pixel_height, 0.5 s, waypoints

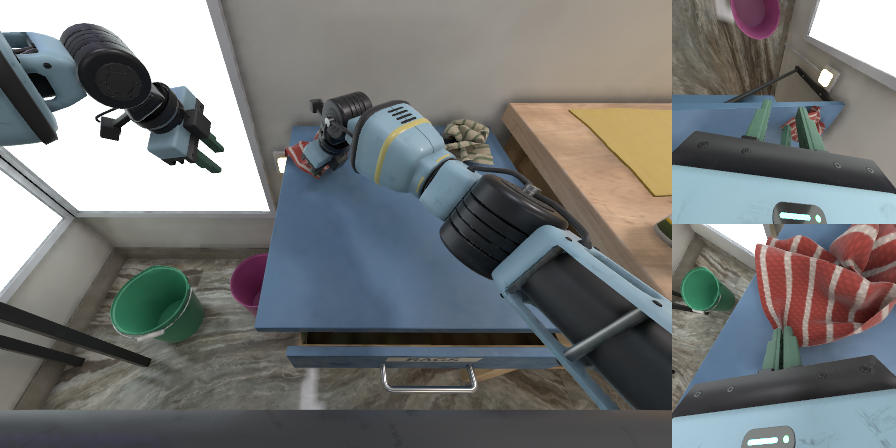R -49 433 515, -34 88 34, 71 0 71, 2. L -236 320 416, 18 91 37, -1 -37 93, 35. Base. Head 0 52. Camera 571, 0 79 62, 100 0 0

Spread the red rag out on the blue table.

R324171148499500499502 L217156250 B500500500
